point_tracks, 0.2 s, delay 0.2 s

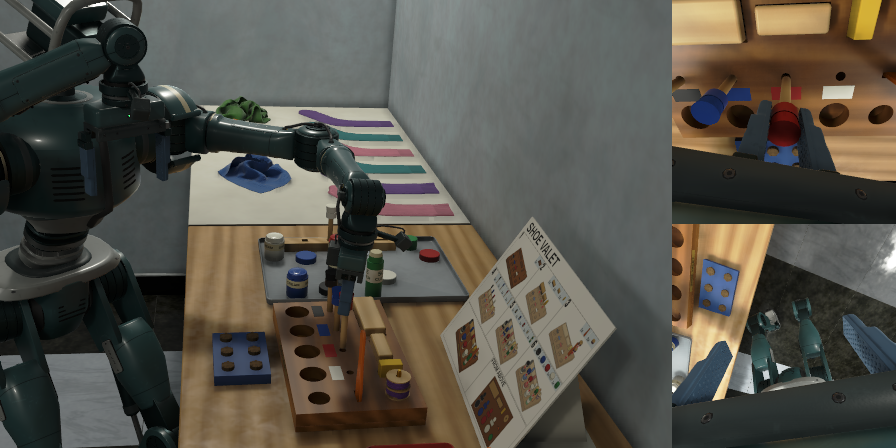R -318 -68 1309, -5 92 39, -75 22 -63, 110. L 16 143 1541, -15 91 39, -10 38 -92, 25. Base. Camera 859, 5 -92 -39
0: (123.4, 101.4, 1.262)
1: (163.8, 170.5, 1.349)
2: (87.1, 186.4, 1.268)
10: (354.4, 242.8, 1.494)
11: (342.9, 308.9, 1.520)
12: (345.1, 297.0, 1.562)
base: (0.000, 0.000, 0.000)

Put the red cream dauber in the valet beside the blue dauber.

0: (123.3, 101.5, 1.262)
1: (163.7, 170.5, 1.349)
2: (87.0, 186.4, 1.268)
10: (353.4, 245.7, 1.495)
11: (343.0, 308.1, 1.534)
12: (344.0, 302.7, 1.553)
